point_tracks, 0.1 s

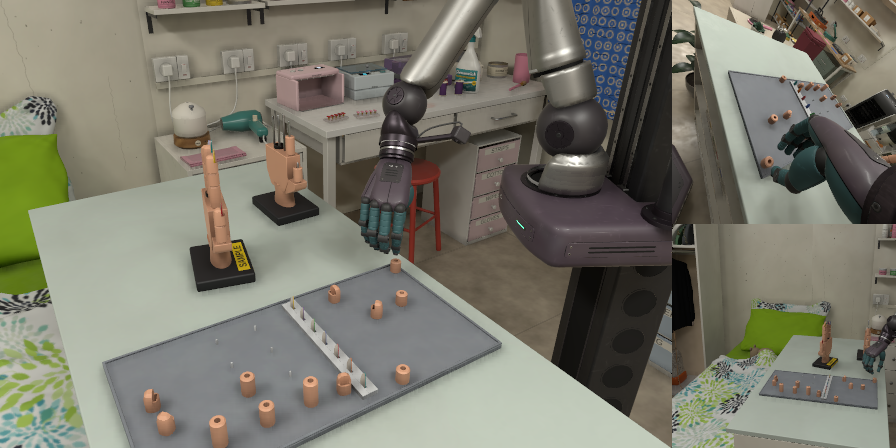R 101 29 939, 1 89 46, -30 44 -85, 26, tips 15 26 124, 21 67 125, 4 67 125, -12 67 122, -27 69 110. Base. Camera 528, 0 -89 -46
0: (397.0, 175.0, 0.884)
1: (397.0, 234.1, 0.958)
2: (391.5, 246.6, 0.920)
3: (0.015, 0.026, 0.124)
4: (0.021, 0.067, 0.125)
5: (0.004, 0.067, 0.125)
6: (-0.012, 0.067, 0.122)
7: (-0.027, 0.069, 0.110)
base: (0.000, 0.000, 0.000)

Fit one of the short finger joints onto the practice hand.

0: (397.8, 182.3, 0.889)
1: (397.5, 240.6, 0.963)
2: (392.1, 253.2, 0.924)
